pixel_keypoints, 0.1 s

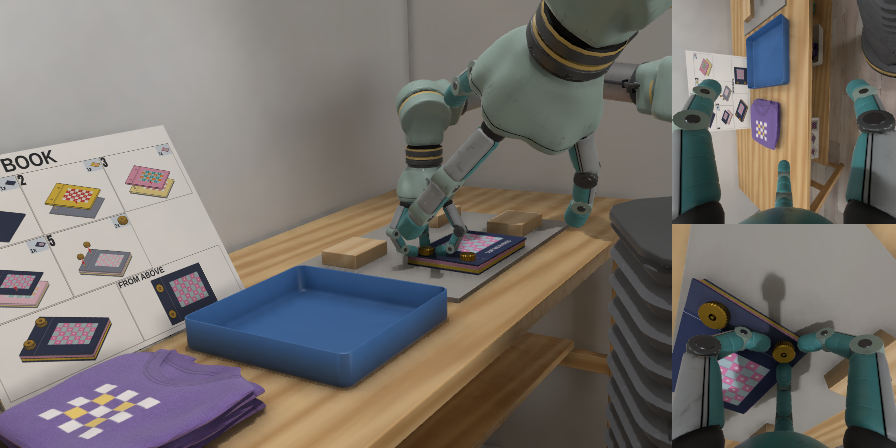R 149 49 1348, 5 97 25, -85 -9 52, 34, tips 0 -25 133, 22 12 132, -21 12 133. L 119 -40 658, -21 50 84, 93 38 1, 142, tips 0 82 147, 71 -41 147, -71 -41 147. Base. Camera 411, -5 -97 -24

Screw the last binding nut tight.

R587436500602545501575540499t500505500i497498501m504498500 L708281500737481500553369500 B500500500
